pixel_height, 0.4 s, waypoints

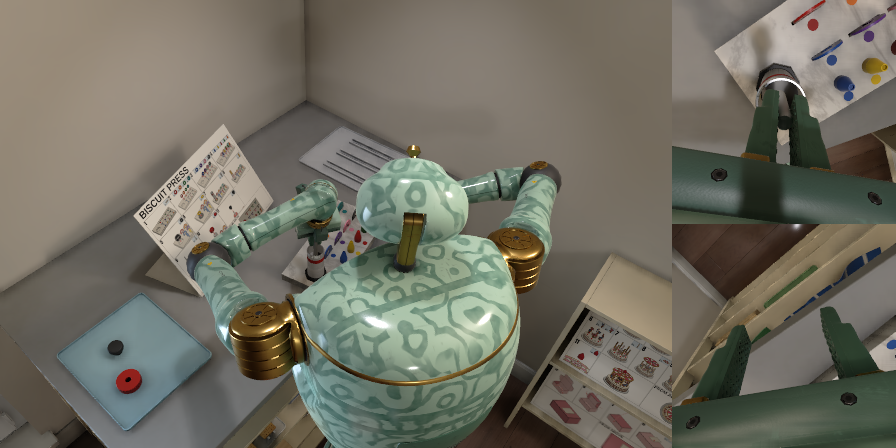R 216 1111 925, 0 100 1, -91 0 -42, 58. L -33 1048 925, -7 97 25, 96 0 29, 10. Base. Camera 1215, 2 73 68, 100 -2 0

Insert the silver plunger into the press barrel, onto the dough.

R405256105 L314239168500500500562 B500500500
